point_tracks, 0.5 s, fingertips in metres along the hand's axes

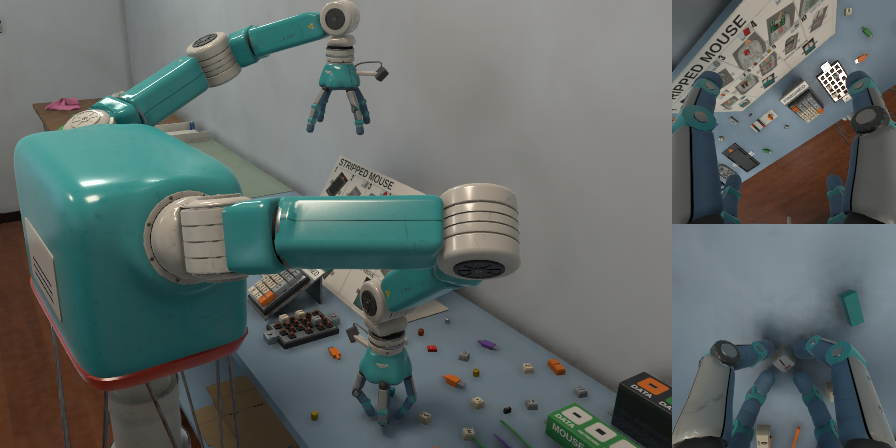R 81 314 1067, 0 93 36, 99 6 -14, 29, tips 0 -21 123, 21 0 123, 0 22 123, -21 0 123. L 7 -215 1351, -1 93 37, 57 30 -76, 126, tips 0 73 123, 73 0 123, 0 -73 123, -73 0 123. Base. Camera 702, 1 -93 -37
0: (385.3, 348.4, 1.023)
1: (368.6, 408.3, 1.070)
2: (397.9, 411.2, 1.063)
3 thumb: (0.000, -0.021, 0.123)
4 index: (0.021, 0.000, 0.123)
5 middle: (0.000, 0.022, 0.123)
6 ring: (-0.021, 0.000, 0.123)
10: (338.9, 64.6, 1.307)
11: (359.0, 128.7, 1.296)
12: (319.3, 116.2, 1.407)
13 thumb: (0.000, 0.073, 0.123)
14 index: (0.073, 0.000, 0.123)
15 middle: (0.000, -0.073, 0.123)
16 ring: (-0.073, 0.000, 0.123)
base: (0.000, 0.000, 0.000)

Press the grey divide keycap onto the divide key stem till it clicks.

0: (385.0, 349.5, 1.025)
1: (371.9, 409.6, 1.071)
2: (394.0, 411.8, 1.066)
3 thumb: (0.000, -0.015, 0.123)
4 index: (0.017, 0.000, 0.123)
5 middle: (0.000, 0.016, 0.123)
6 ring: (-0.016, 0.000, 0.123)
10: (338.8, 64.7, 1.307)
11: (359.0, 128.8, 1.296)
12: (319.2, 116.3, 1.407)
